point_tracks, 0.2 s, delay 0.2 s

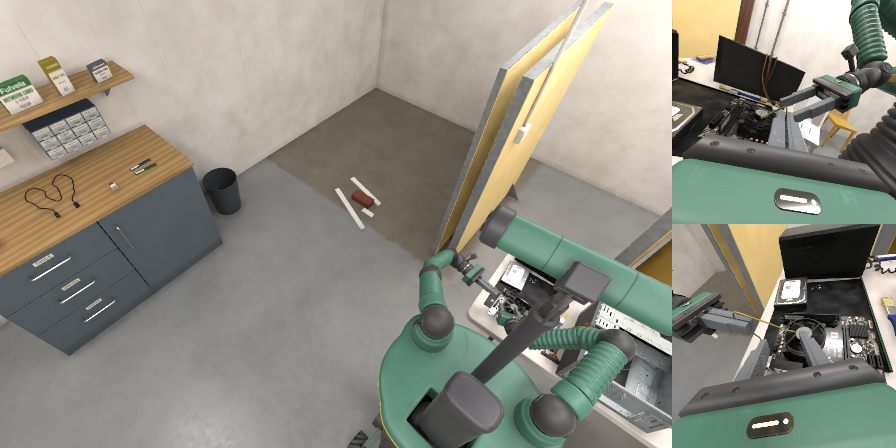R 767 377 1571, 30 -24 92, 93 29 -23, 52. L 727 316 1611, 65 63 -41, -74 41 -54, 2. Base. Camera 1545, 1 -63 -77
0: (511.3, 320.9, 1.460)
1: (498.6, 304.7, 1.579)
2: (515.5, 310.2, 1.562)
10: (472.5, 273.9, 1.661)
11: (492.8, 293.3, 1.605)
12: (495.1, 290.8, 1.617)
base: (0.000, 0.000, 0.000)

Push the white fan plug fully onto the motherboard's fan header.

0: (514.4, 322.3, 1.450)
1: (497.8, 306.6, 1.566)
2: (508.1, 307.4, 1.563)
10: (472.5, 273.9, 1.661)
11: (492.7, 293.3, 1.605)
12: (495.2, 290.8, 1.617)
